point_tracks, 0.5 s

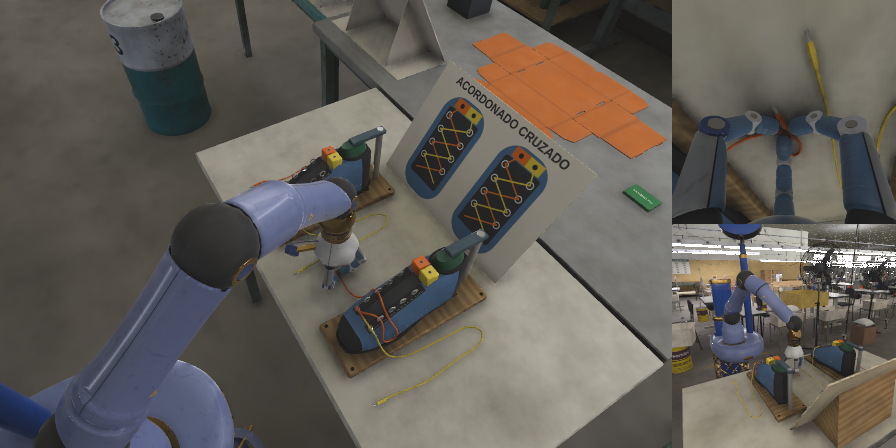R 0 109 991, 0 62 79, 31 -75 58, 14, tips 0 -15 133, 13 7 132, -13 7 133. Base. Camera 856, 0 -61 -79
0: (335.1, 240.5, 0.897)
1: (332.6, 278.8, 0.981)
2: (337.5, 266.2, 1.001)
3: (0.000, -0.015, 0.133)
4: (0.013, 0.007, 0.132)
5: (-0.013, 0.007, 0.133)
base: (0.000, 0.000, 0.000)

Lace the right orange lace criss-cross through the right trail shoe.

0: (335.2, 241.8, 0.900)
1: (332.7, 279.9, 0.985)
2: (337.6, 267.2, 1.005)
base: (0.000, 0.000, -0.001)
